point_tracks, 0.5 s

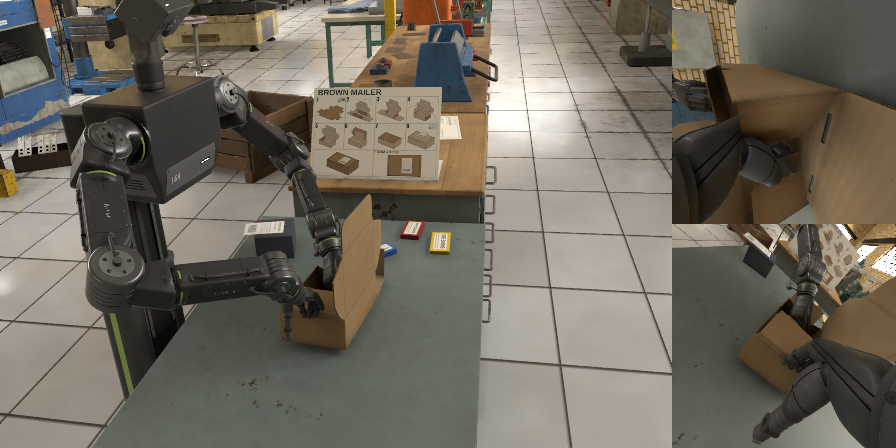R -81 214 1429, 6 90 42, 38 -41 83, 79, tips 13 -10 103, 18 81 107, 4 82 106, -10 85 103, -24 88 86. L 38 177 1663, 70 71 8, 42 -50 76, 0, tips 13 -31 104, 17 -43 106, 3 -37 103, -10 -35 100, -23 -40 92. Base. Camera 900, -6 -90 -43
0: (292.4, 273.7, 1.379)
1: (287.4, 335.1, 1.388)
2: (306.9, 310.3, 1.471)
3: (0.013, -0.010, 0.103)
4: (0.018, 0.081, 0.107)
5: (0.004, 0.082, 0.106)
6: (-0.010, 0.085, 0.103)
7: (-0.024, 0.088, 0.086)
10: (316.2, 260.1, 1.653)
11: (351.6, 291.4, 1.670)
12: (348.4, 296.1, 1.655)
13: (0.013, -0.031, 0.104)
14: (0.017, -0.043, 0.106)
15: (0.003, -0.037, 0.103)
16: (-0.010, -0.035, 0.100)
17: (-0.023, -0.040, 0.092)
base: (0.000, 0.000, 0.000)

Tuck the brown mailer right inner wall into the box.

0: (293.7, 273.2, 1.383)
1: (288.7, 334.5, 1.392)
2: (308.3, 309.3, 1.475)
3: (0.013, -0.010, 0.104)
4: (0.017, 0.099, 0.099)
5: (0.002, 0.101, 0.102)
6: (-0.012, 0.095, 0.101)
10: (315.4, 261.9, 1.654)
11: (350.6, 293.4, 1.670)
12: (347.3, 298.1, 1.655)
13: (0.017, -0.065, 0.084)
14: (0.015, -0.022, 0.095)
15: (0.004, -0.033, 0.101)
16: (-0.010, -0.034, 0.100)
